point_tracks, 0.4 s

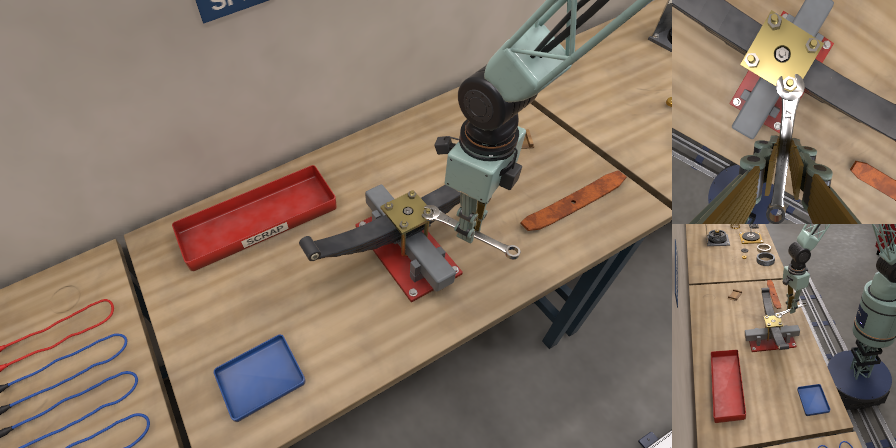R 270 7 964, 10 59 80, 62 -67 41, 17. Base. Camera 960, -9 -60 -79
0: (476.7, 188.0, 0.868)
1: (464.1, 232.5, 0.957)
2: (473.3, 220.3, 0.972)
base: (0.000, 0.000, 0.000)

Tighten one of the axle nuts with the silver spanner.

0: (460.9, 200.4, 0.854)
1: (449.1, 240.9, 0.947)
2: (457.8, 237.2, 0.951)
